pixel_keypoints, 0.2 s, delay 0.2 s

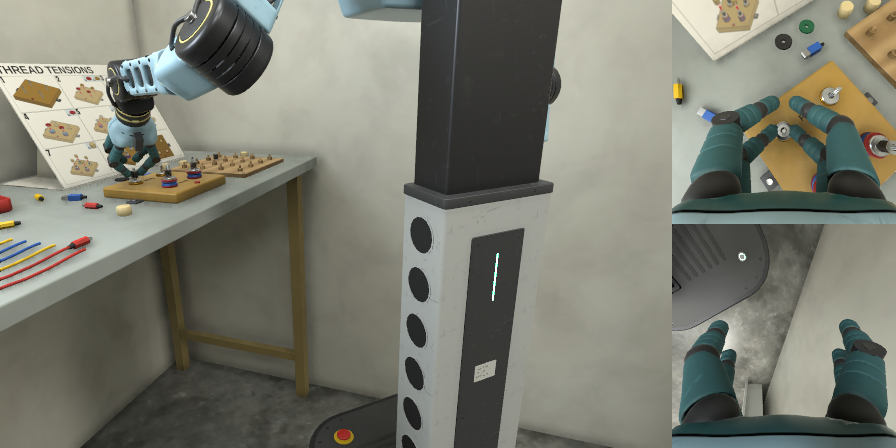R 363 191 1155, -7 86 50, 0 -50 87, 112, tips 19 -66 131, 19 66 131, -19 66 131, -19 -66 131. L -424 -125 946, -35 56 75, 83 -19 53, 9, tips 19 13 131, 19 -12 131, -19 -13 131, -19 13 131. Base. Camera 1076, -1 -95 -31

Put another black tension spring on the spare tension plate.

R652552500648636500634586500t500500500i500500500m500500500r500500500 L298350501302411499291413503t500500500i500500500m500508497r500492497 B500500500
